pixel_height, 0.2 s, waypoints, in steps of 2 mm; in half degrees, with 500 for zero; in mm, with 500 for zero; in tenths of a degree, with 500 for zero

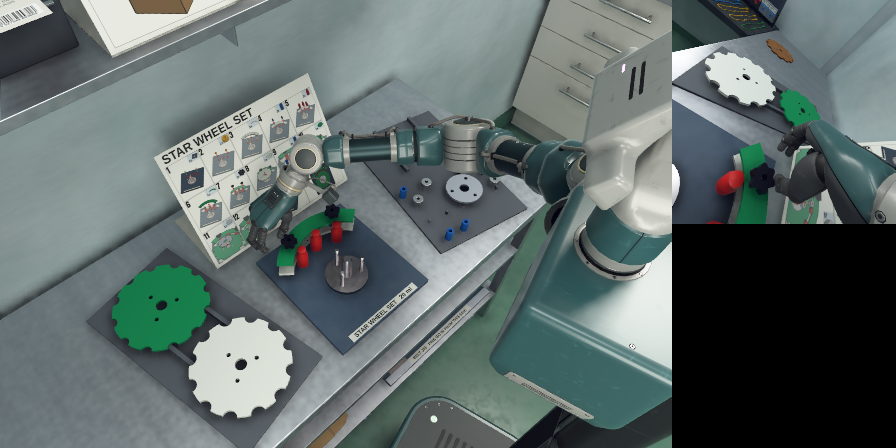R -134 946 653, -5 100 -3, -77 -5 -63, 33, tips 10 27 123, 24 75 125, 6 75 125, -10 41 66, -21 39 59. Base. Camera 1812, 0 80 59, 100 -1 0

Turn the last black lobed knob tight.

R281239432500500500511t502488501i500500500m500500500r500500500l500500500 B500500499
